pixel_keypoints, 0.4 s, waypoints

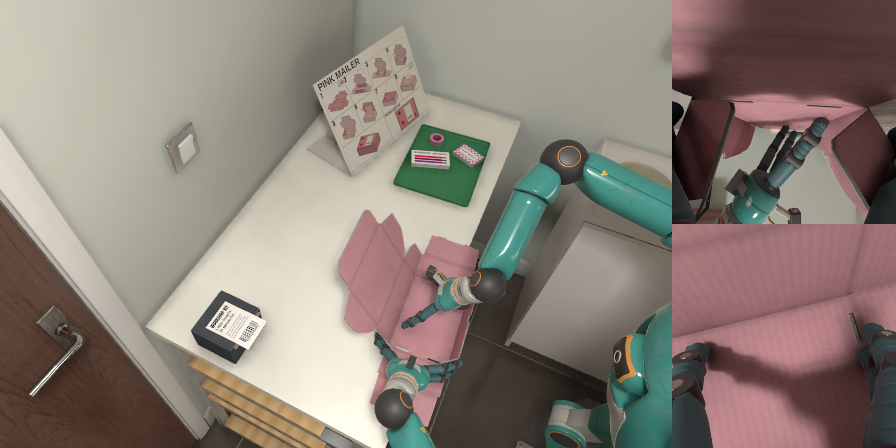R 213 191 1203, -42 28 86, 57 -66 49, 126, tips 0 -76 145, 12 74 147, -12 75 146. L 188 290 1118, 34 -23 91, -91 -31 26, 126, tips 0 94 133, 12 -88 138, -12 -97 133. Base. Camera 1880, 0 -62 -78

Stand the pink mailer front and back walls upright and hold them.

R614608508571650512598589506t500508503i500500500m500486504 L570726497551667497611701496t500496502i500504502m500504502
